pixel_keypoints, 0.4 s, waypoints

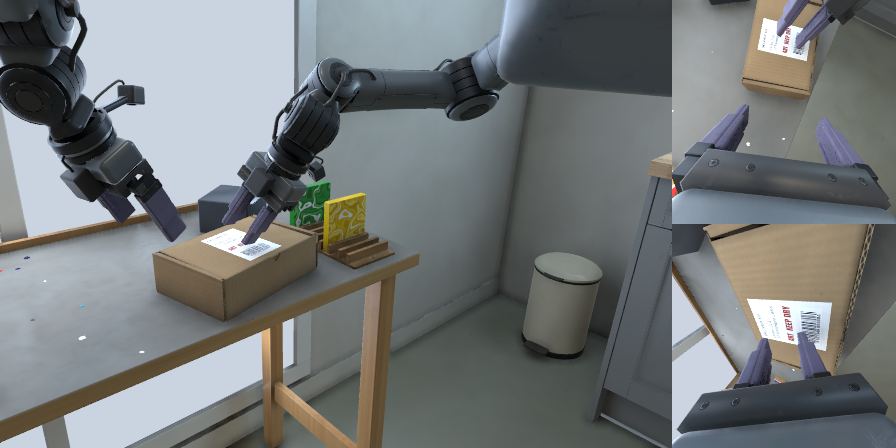R -155 6 830, -57 75 33, 71 66 -26, 38. L -248 -7 662, 25 67 70, 83 23 -51, 94. Base. Camera 410, 3 -93 -36

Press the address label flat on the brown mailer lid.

R428421525380487524402521524 L258384500
